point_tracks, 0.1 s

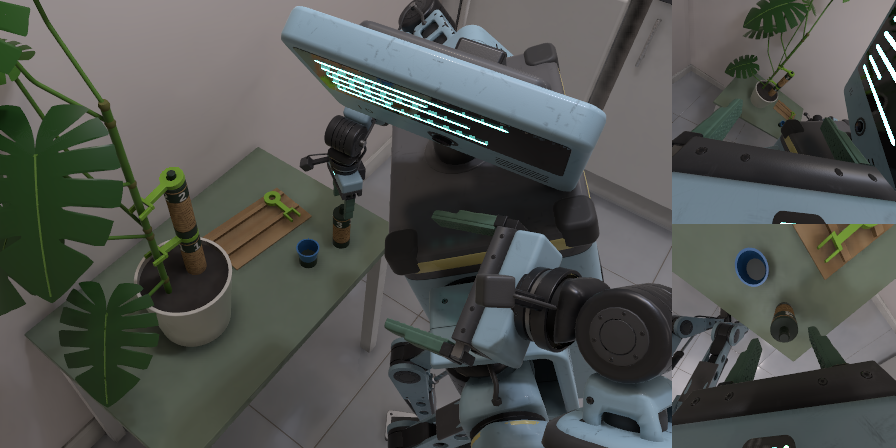R 17 -51 1436, -2 64 77, -31 -74 60, 66. L 88 49 612, -67 -15 72, 42 -88 21, 110. Base. Camera 1226, 2 -64 -77
0: (343.7, 164.9, 1.344)
1: (348.0, 214.6, 1.410)
2: (336.3, 188.5, 1.462)
10: (531.1, 301.5, 0.525)
11: (447.4, 215.0, 0.626)
12: (396.6, 332.0, 0.599)
base: (0.000, 0.000, 0.000)

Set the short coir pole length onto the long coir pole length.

0: (343.0, 172.9, 1.364)
1: (347.2, 221.6, 1.430)
2: (335.7, 195.6, 1.482)
10: (530.8, 301.3, 0.525)
11: (447.2, 214.8, 0.626)
12: (396.4, 331.8, 0.599)
